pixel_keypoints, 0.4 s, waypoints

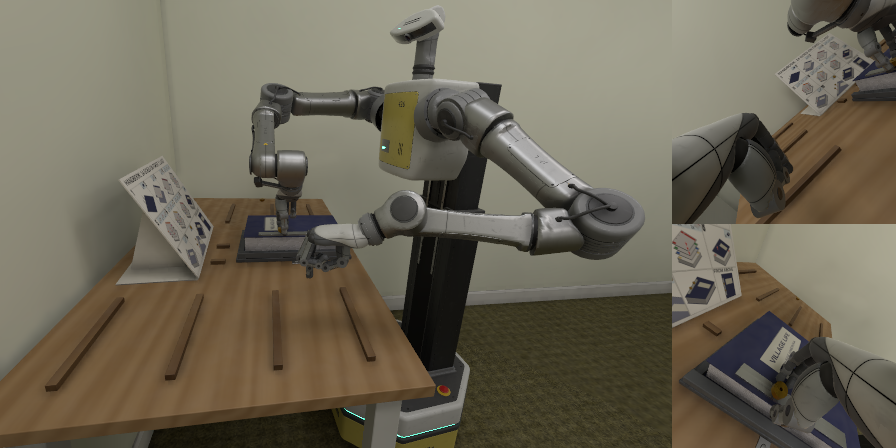R -160 13 1007, -5 95 30, -20 -31 93, 32, tips 15 26 134, 25 75 135, 6 75 135, -11 44 71. L -52 103 695, -43 85 30, 90 42 8, 0, tips 22 -47 87, 19 -52 134, 6 -47 80, -11 -43 72. Base. Camera 1180, 6 -95 -31

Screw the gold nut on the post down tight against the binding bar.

R447446502455507515438501492i500500500m500499500r500500499 L499499500479575500470569500t500500500i500500500m500501501r500500500 B500500500
